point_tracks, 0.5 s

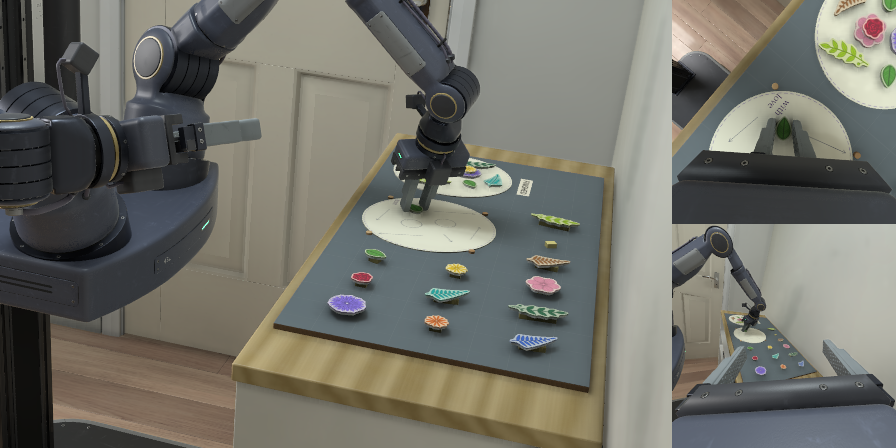R -128 -91 1063, 71 -16 68, 69 -4 -73, 110. L 131 -36 1702, -20 71 67, 94 -7 35, 23. Base. Camera 653, 8 -92 -39
0: (110.7, 147.2, 0.981)
1: (174.8, 140.8, 1.111)
2: (250.7, 128.5, 1.016)
10: (433.6, 145.7, 1.621)
11: (426.4, 200.5, 1.709)
12: (402.4, 202.1, 1.694)
base: (0.000, 0.000, 0.000)

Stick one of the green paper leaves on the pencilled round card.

0: (110.8, 147.0, 0.981)
1: (174.8, 140.8, 1.111)
2: (250.7, 128.2, 1.016)
10: (433.9, 143.9, 1.620)
11: (427.7, 198.8, 1.709)
12: (401.6, 200.4, 1.692)
